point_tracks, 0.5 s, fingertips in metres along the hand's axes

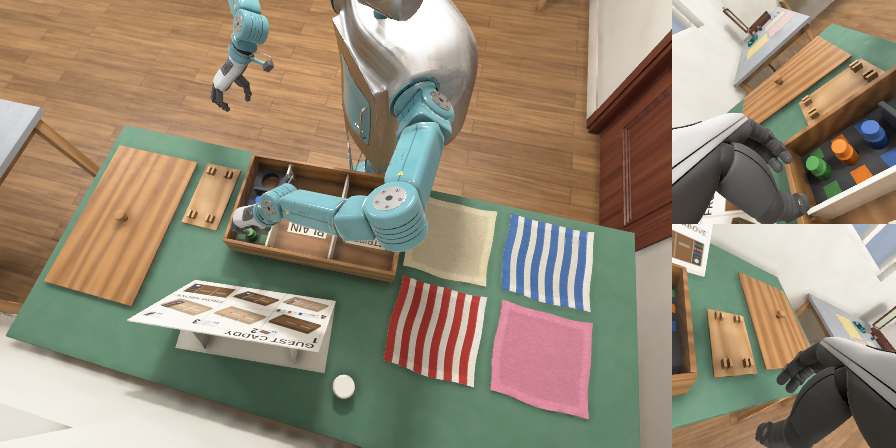R -288 -353 1072, 4 38 93, -90 42 -13, 50, tips 15 15 124, 21 79 126, 4 79 126. L -212 10 991, 5 37 93, 100 2 -6, 39, tips 15 -20 124, 21 -74 125, 4 -74 125. Base. Camera 1063, -4 -37 -93
0: (222.1, 69.4, 0.961)
1: (246.7, 96.4, 1.076)
2: (224.3, 105.5, 1.067)
3 thumb: (0.015, 0.015, 0.124)
4 index: (0.021, 0.079, 0.126)
5 middle: (0.004, 0.079, 0.126)
10: (243.1, 208.5, 0.879)
11: (266.5, 226.9, 0.989)
12: (244.9, 226.5, 0.993)
13 thumb: (0.015, -0.020, 0.124)
14 index: (0.021, -0.074, 0.125)
15 middle: (0.004, -0.074, 0.125)
base: (0.000, 0.000, 0.000)

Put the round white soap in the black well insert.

0: (222.2, 69.5, 0.961)
1: (246.7, 96.5, 1.076)
2: (224.3, 105.6, 1.067)
10: (283.5, 225.0, 0.854)
11: (305.0, 238.6, 0.967)
12: (277.8, 244.7, 0.964)
13 thumb: (0.015, -0.014, 0.124)
14 index: (0.021, -0.079, 0.125)
15 middle: (0.004, -0.081, 0.125)
